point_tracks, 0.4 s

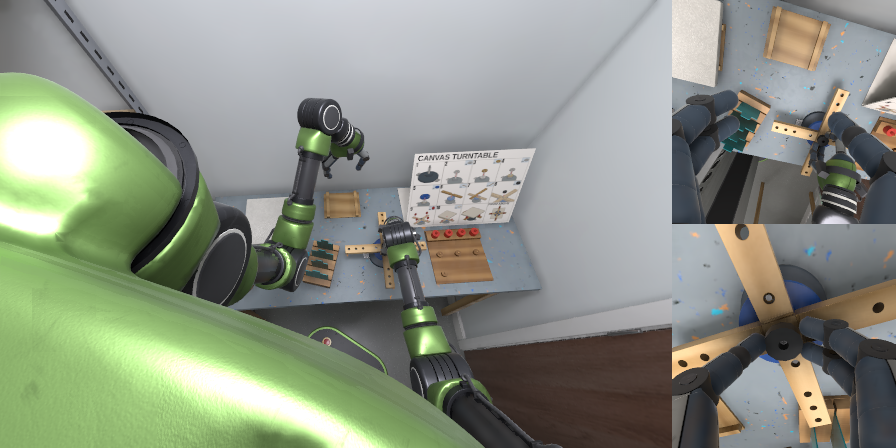R 180 75 961, 0 45 89, -20 87 -44, 27, tips 0 -23 146, 12 21 147, -12 21 147. L 23 -163 809, -4 38 92, 98 -18 12, 74, tips 0 46 145, 12 -45 147, -12 -45 147. Base. Camera 979, 0 -46 -89
0: (392.4, 229.4, 0.854)
1: (386.7, 238.2, 0.971)
2: (385.2, 250.2, 0.951)
3: (0.000, -0.023, 0.146)
4: (0.012, 0.021, 0.147)
5: (-0.012, 0.021, 0.147)
10: (346.2, 141.6, 0.698)
11: (358.1, 165.6, 0.815)
12: (327.4, 170.6, 0.804)
13: (0.000, 0.046, 0.145)
14: (0.012, -0.045, 0.147)
15: (-0.012, -0.045, 0.147)
base: (0.000, 0.000, 0.000)

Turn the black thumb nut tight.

0: (392.7, 229.6, 0.854)
1: (390.5, 241.1, 0.967)
2: (381.8, 247.8, 0.955)
4: (0.012, 0.012, 0.147)
5: (-0.012, 0.019, 0.146)
10: (346.3, 141.7, 0.698)
11: (358.1, 165.6, 0.815)
12: (327.4, 170.6, 0.803)
13: (0.000, 0.046, 0.146)
